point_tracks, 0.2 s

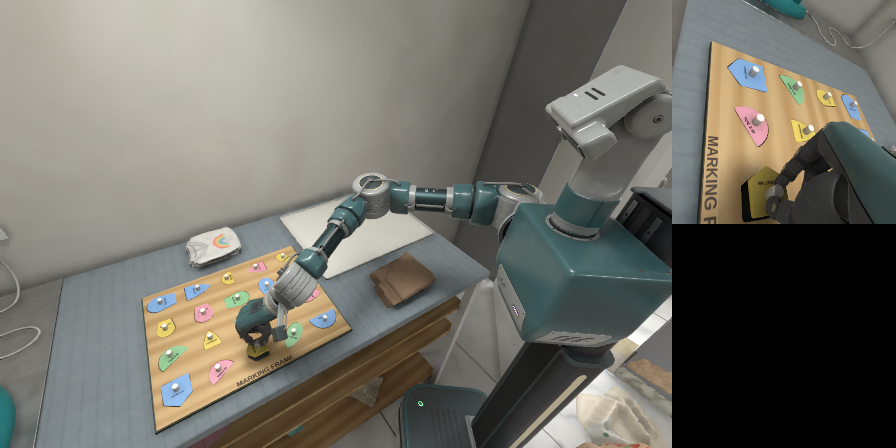R -193 288 743, -2 80 60, -100 -3 1, 1, tips 15 36 124, 16 59 126, 7 45 65, -10 42 58, -21 41 52. Base. Camera 735, 2 -80 -60
0: (248.8, 309.8, 0.670)
1: (260.6, 340.4, 0.743)
2: (252.1, 340.1, 0.743)
3: (0.015, 0.036, 0.124)
4: (0.016, 0.059, 0.126)
5: (0.007, 0.045, 0.065)
6: (-0.010, 0.042, 0.058)
7: (-0.021, 0.041, 0.052)
base: (0.000, 0.000, 0.000)

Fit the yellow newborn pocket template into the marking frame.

0: (254.1, 306.5, 0.691)
1: (261.6, 341.8, 0.751)
2: (253.4, 341.2, 0.751)
3: (0.017, 0.044, 0.122)
4: (0.017, 0.051, 0.124)
5: (0.007, 0.044, 0.065)
